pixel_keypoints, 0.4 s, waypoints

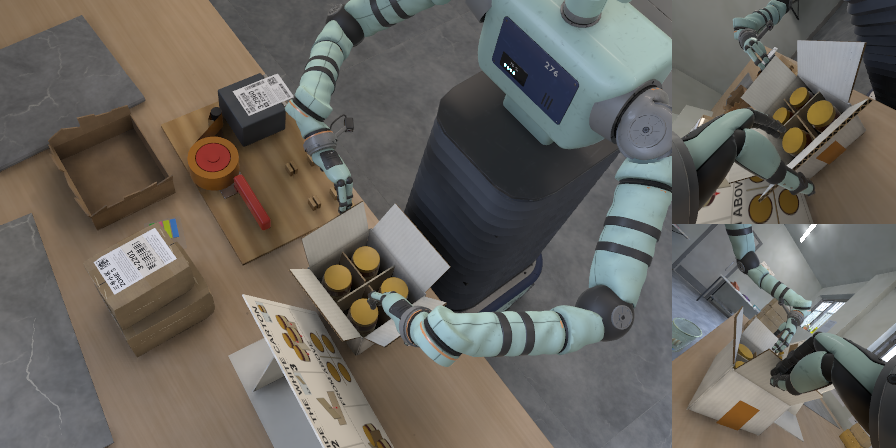R 17 -33 1306, 14 87 48, 34 41 -85, 0, tips 12 33 104, 18 41 105, 3 40 105. L 101 175 1215, -8 47 88, 59 73 -34, 74, tips 13 4 105, 18 -83 105, 3 -83 105. Base. Camera 1282, 8 -47 -88

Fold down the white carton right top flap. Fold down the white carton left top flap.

R516413482522495483526502483t501504499i500498500m500501501 L551569498558643498525579499t500500500i500500500m500500500 B500500500
